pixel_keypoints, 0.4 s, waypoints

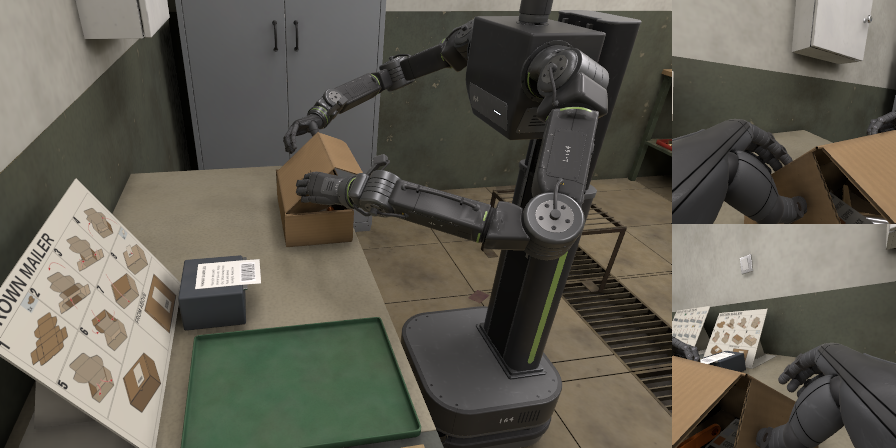R -80 -196 1235, 8 92 -39, -88 -12 -47, 48, tips 12 10 105, 18 71 106, 3 71 106, -10 70 103, -23 74 92. L -39 -78 1042, -21 10 97, 94 29 17, 33, tips 12 -17 104, 18 -61 105, 4 -65 105, -10 -67 102, -23 -60 91. Base. Camera 1398, 2 -86 -51

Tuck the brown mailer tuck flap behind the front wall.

R476285482489353507461345499t501492500i500506500m499508500r500508499l500504499 L492430502493452502470441502t501499500m500501500r500501500l500500500 B500500500
